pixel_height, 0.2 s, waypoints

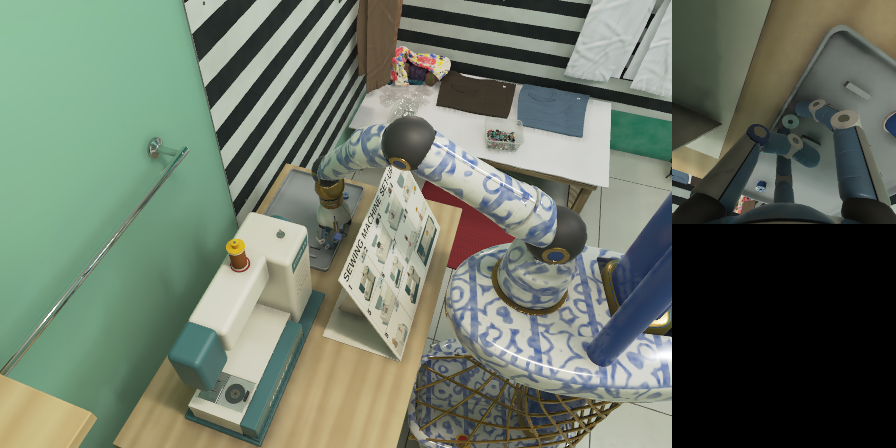R -1 1081 840, 9 99 -4, -92 10 38, 36, tips 0 29 103, 21 12 147, -22 12 147. Base. Camera 1102, 0 77 64, 100 1 0

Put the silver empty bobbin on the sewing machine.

R337239020500501500497t500500500i498498501m502499500 B500500500
